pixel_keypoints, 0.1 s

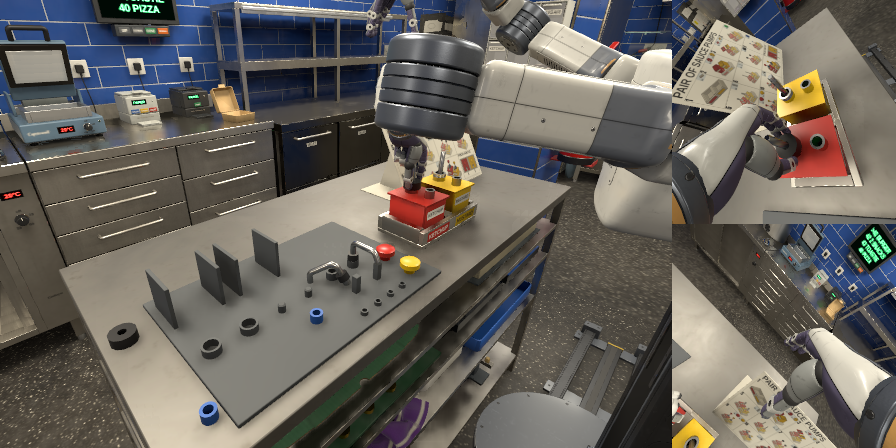R 136 -467 870, 0 89 45, -86 -23 46, 96, tips 15 -12 123, 21 106 124, 4 106 125, -13 107 122, -28 104 102. L 179 -101 844, 0 90 44, -48 39 -79, 34, tips 16 -22 124, 23 -71 126, 6 -70 125, -10 -43 56, -22 -42 51. Base. Camera 421, 0 -89 -45

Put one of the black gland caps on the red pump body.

R558132500 L581358499569437513581432486t501475492i498514497m500511496r500501500l501500500 B500500500
